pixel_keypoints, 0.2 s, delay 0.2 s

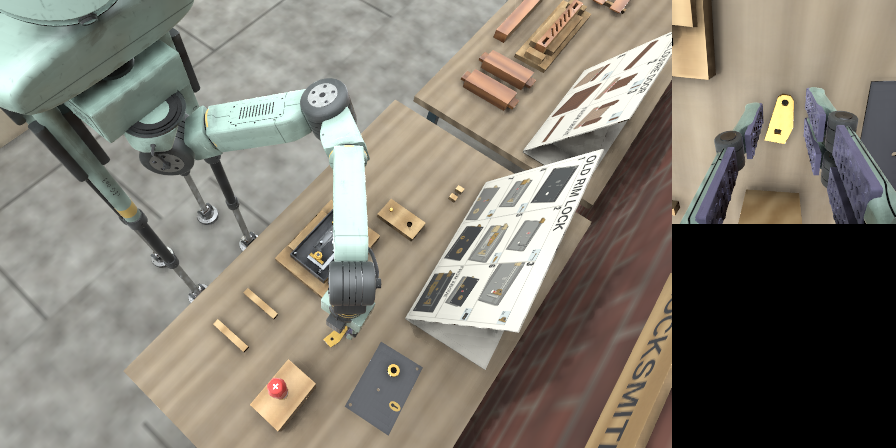R 18 200 882, -3 44 90, 83 51 -23, 34. Base. Camera 930, 3 -44 -90

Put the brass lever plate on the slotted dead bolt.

R510621503497634503519655503 B500500500
